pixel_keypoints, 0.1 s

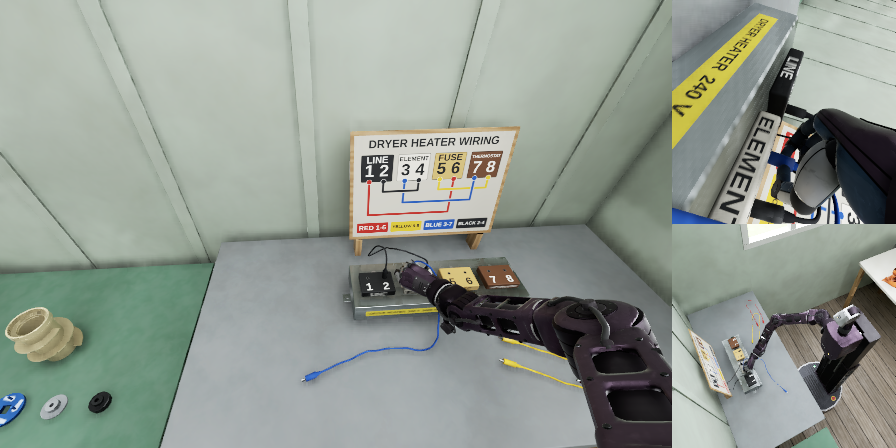R 195 123 794, 12 -28 95, -98 -21 6, 1, tips 12 29 89, 15 48 92, 5 38 52, -8 36 47, -18 35 43. Base. Head -3 42. Camera 1537, 0 -74 -67

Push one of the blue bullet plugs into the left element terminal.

R578602504575571504570569504t506516492i505482488m500500500r500499501l500500500 B500500500
